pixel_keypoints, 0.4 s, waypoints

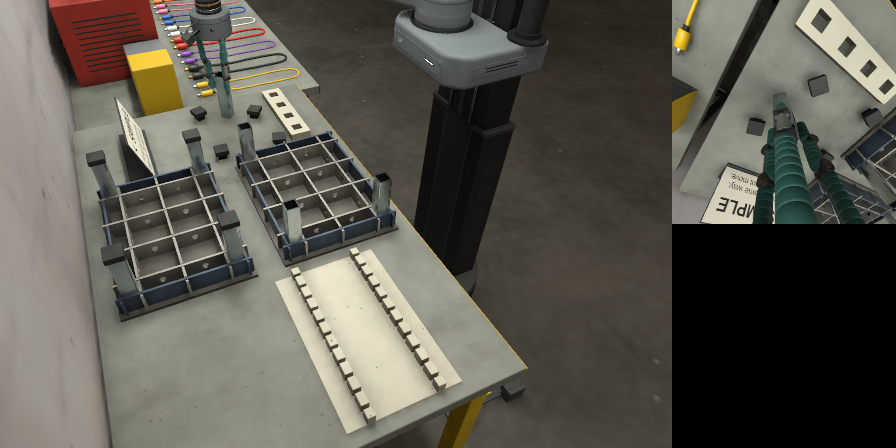R -320 -396 1380, 0 72 70, 98 -15 15, 36. Base. Camera 783, 0 -72 -70

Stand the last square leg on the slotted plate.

R378223498382286500389285496 B500500500
